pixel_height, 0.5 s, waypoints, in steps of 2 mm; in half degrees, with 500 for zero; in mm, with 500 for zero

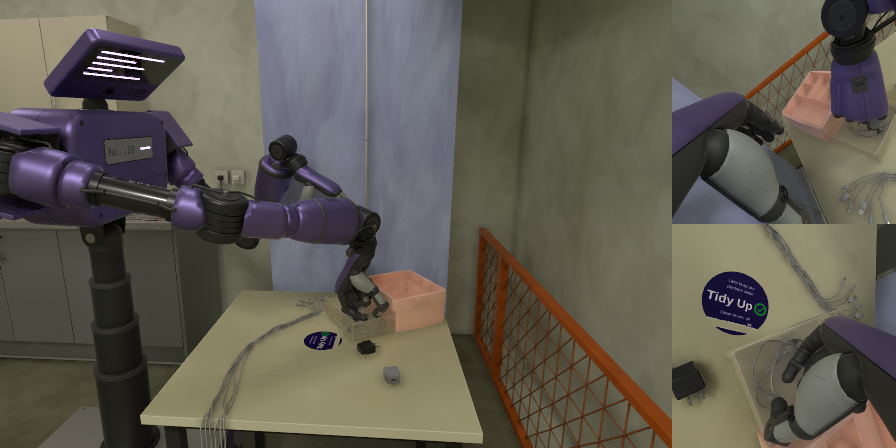R 111 641 1352, 49 85 -18, -67 50 55, 15, tips 29 53 196, 30 112 198, 11 76 129, -18 71 116, -37 68 104. L -53 394 1624, 0 100 0, -100 0 10, 168, tips 26 18 216, 37 -182 218, 7 -183 219, -22 -184 213, -49 -181 180. Camera 1430, 0 23 97, 100 2 0

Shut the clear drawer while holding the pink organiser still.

R371315398500500500501t500500500i500499500m500500500r500500499l500500500 L323226518
